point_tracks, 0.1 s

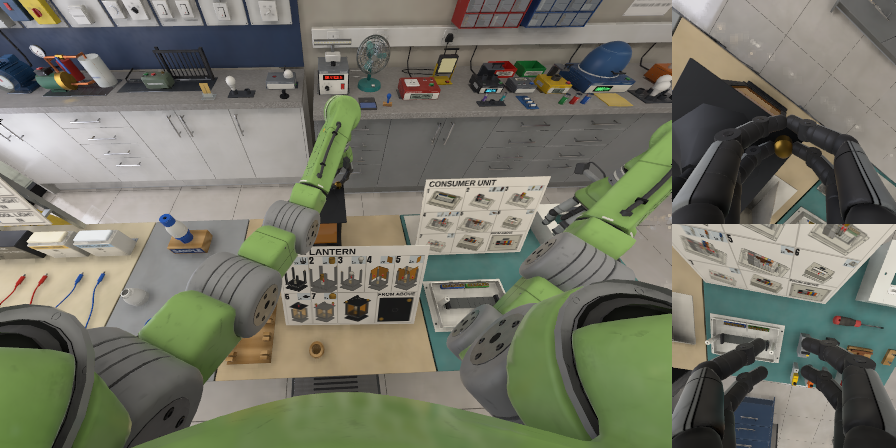R 589 1 583, 0 55 83, 97 -19 13, 39, tips 18 -27 147, 18 28 146, -18 28 146, -18 -28 146. L -3 -151 770, -7 48 88, 78 -52 34, 0, tips 18 8 143, 18 -4 142, -18 -16 147, -18 16 146. Base. Head -2 56. Camera 800, 0 -55 -83
0: (608.8, 192.8, 0.482)
1: (551.9, 225.5, 0.579)
2: (571.0, 221.3, 0.586)
3: (0.018, -0.027, 0.147)
4: (0.018, 0.028, 0.146)
5: (-0.018, 0.028, 0.146)
6: (-0.018, -0.028, 0.146)
10: (336.7, 153.0, 0.665)
11: (336.3, 177.9, 0.774)
12: (331.7, 180.5, 0.767)
13: (0.018, 0.008, 0.143)
14: (0.018, -0.004, 0.142)
15: (-0.018, -0.016, 0.147)
16: (-0.018, 0.016, 0.146)
base: (0.000, 0.000, 0.000)
head: (-0.042, 0.980)

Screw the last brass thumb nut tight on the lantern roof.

0: (608.8, 192.7, 0.483)
1: (551.9, 225.6, 0.579)
2: (571.2, 221.3, 0.586)
5: (-0.018, 0.027, 0.146)
6: (-0.018, -0.027, 0.146)
10: (337.1, 153.1, 0.665)
11: (336.6, 178.0, 0.774)
12: (332.1, 180.6, 0.767)
13: (0.018, 0.010, 0.143)
14: (0.018, -0.005, 0.142)
15: (-0.018, -0.005, 0.142)
16: (-0.018, 0.005, 0.142)
